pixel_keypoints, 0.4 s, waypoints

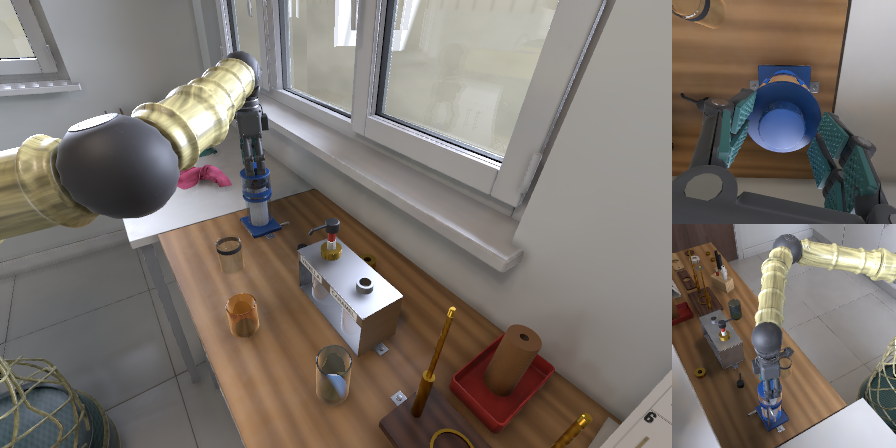R -225 -163 880, -2 83 56, -33 -53 78, 66. Camera 572, 4 -83 -56

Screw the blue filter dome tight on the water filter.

R412343499423413528411407474
